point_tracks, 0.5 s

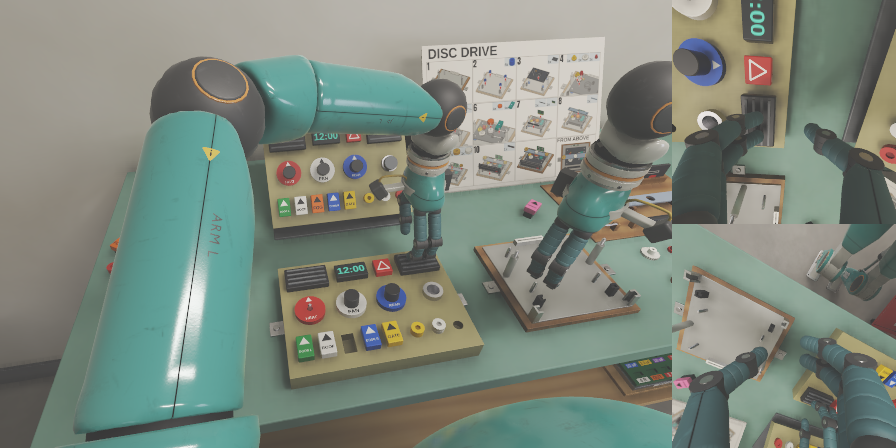R 300 55 532, -2 74 67, -75 43 -50, 35, tips 0 -27 146, 12 26 147, -12 25 147. L 128 26 659, -1 75 66, -21 -65 73, 44, tips 0 31 146, 12 -31 147, -12 -30 146. Base. Camera 1319, 1 -74 -67
0: (595.7, 194.0, 0.452)
1: (564.2, 253.9, 0.546)
2: (545.2, 273.5, 0.519)
3: (0.000, -0.027, 0.146)
4: (0.012, 0.026, 0.147)
5: (-0.012, 0.025, 0.147)
10: (422.5, 179.9, 0.580)
11: (404.5, 225.7, 0.683)
12: (417.8, 251.6, 0.636)
13: (0.000, 0.031, 0.146)
14: (0.012, -0.031, 0.147)
15: (-0.012, -0.030, 0.146)
base: (0.000, 0.000, 0.000)

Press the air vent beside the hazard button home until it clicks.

0: (595.8, 194.0, 0.452)
1: (564.2, 253.9, 0.546)
2: (545.2, 273.6, 0.519)
10: (420.0, 193.8, 0.593)
11: (402.6, 236.0, 0.697)
12: (415.5, 262.7, 0.650)
15: (-0.012, -0.031, 0.147)
